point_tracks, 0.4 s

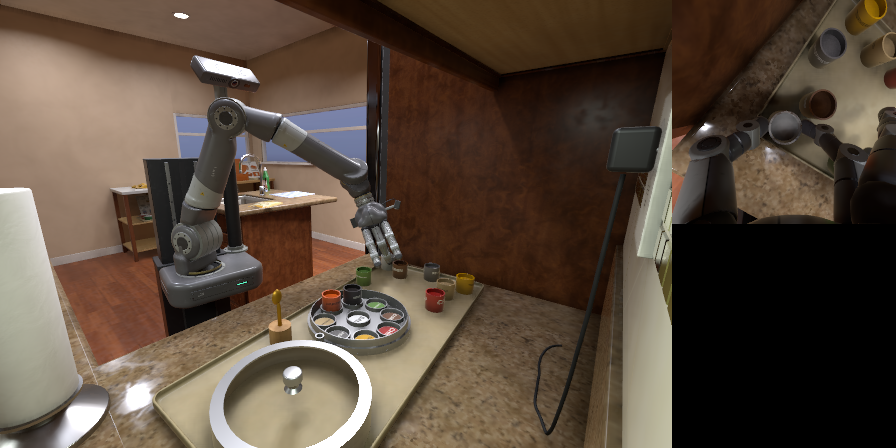R 161 100 947, 38 92 -1, -13 4 -99, 40, tips 0 -32 176, 30 121 160, 0 31 178, -30 121 160. Camera 371, -1 -97 -24
0: (371.6, 219.7, 0.948)
1: (385.9, 253.6, 0.977)
2: (386.6, 256.4, 0.917)
3: (0.000, -0.032, 0.176)
4: (0.030, 0.121, 0.160)
5: (0.000, 0.031, 0.178)
6: (-0.030, 0.121, 0.160)

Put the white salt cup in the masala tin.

0: (370.2, 203.6, 0.915)
1: (385.3, 239.6, 0.933)
2: (385.1, 241.0, 0.890)
3: (0.000, -0.023, 0.173)
4: (0.030, 0.108, 0.169)
5: (0.000, 0.018, 0.174)
6: (-0.030, 0.108, 0.170)
